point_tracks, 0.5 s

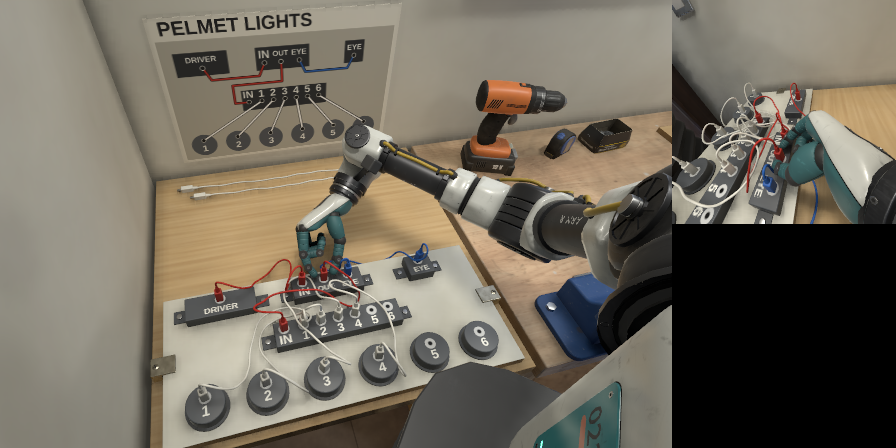R -23 82 754, 11 99 -2, -97 10 -20, 10, tips 15 29 124, 15 65 125, 7 43 72, -10 40 66, -22 39 58. Base. Camera 677, 4 -67 -74
0: (315.0, 202.1, 0.757)
1: (330.2, 267.2, 0.757)
2: (314.0, 269.3, 0.751)
3: (0.015, 0.029, 0.124)
4: (0.015, 0.065, 0.125)
5: (0.007, 0.043, 0.072)
6: (-0.010, 0.040, 0.066)
7: (-0.022, 0.039, 0.058)
base: (0.000, 0.000, 0.000)

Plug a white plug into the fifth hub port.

0: (311.3, 169.4, 0.740)
1: (327.0, 235.8, 0.748)
2: (310.3, 237.7, 0.744)
4: (0.014, 0.065, 0.125)
5: (0.006, 0.043, 0.074)
6: (-0.010, 0.040, 0.065)
7: (-0.021, 0.039, 0.059)
